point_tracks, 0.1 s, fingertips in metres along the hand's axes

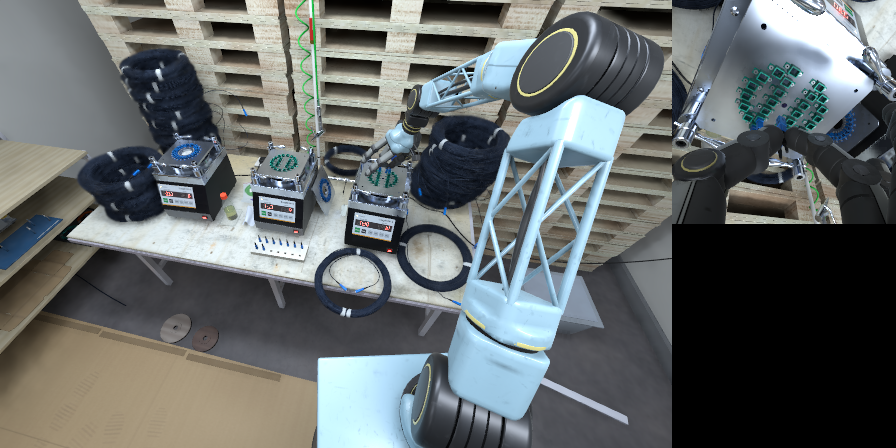R 204 -228 1024, -19 46 87, -95 13 -28, 0, tips 0 -12 175, 30 97 176, 0 10 177, -30 95 176. Base. Head -2 50. Camera 989, 0 -65 -76
0: (402.0, 139.9, 0.920)
1: (391.4, 162.6, 1.027)
2: (386.7, 163.0, 1.021)
3 thumb: (0.000, -0.012, 0.175)
4 index: (0.030, 0.097, 0.176)
5 middle: (0.000, 0.010, 0.177)
6 ring: (-0.030, 0.095, 0.176)
base: (0.000, 0.000, 0.000)
head: (-0.037, 0.865)

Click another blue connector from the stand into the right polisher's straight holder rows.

0: (404.9, 141.2, 0.933)
1: (394.1, 163.3, 1.041)
2: (389.4, 163.7, 1.035)
3 thumb: (0.000, -0.002, 0.170)
4 index: (0.030, 0.098, 0.176)
5 middle: (0.000, -0.006, 0.170)
